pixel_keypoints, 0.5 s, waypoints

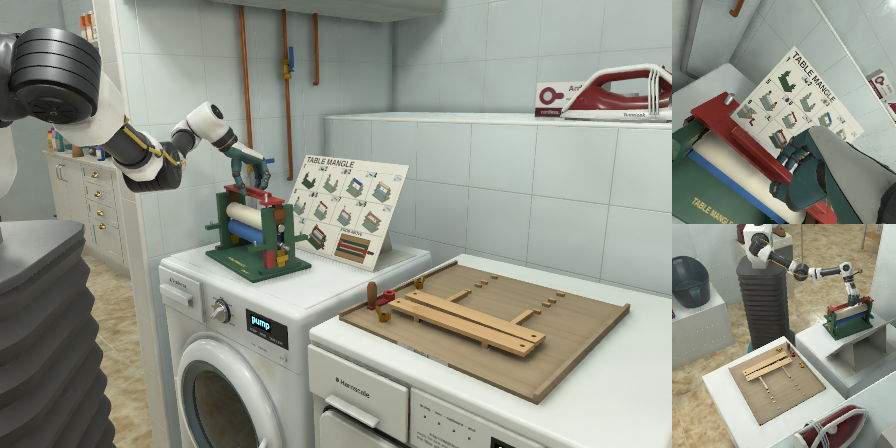R -232 -92 1343, 12 98 14, 77 -19 62, 24, tips 15 26 125, 22 65 125, 4 64 125, -13 60 121, -27 61 110. Base. Camera 1306, -2 -97 -26

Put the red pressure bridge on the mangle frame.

R409382499404450493425446503t500491500i499511500m500512500r500516500l500516500 B500500500
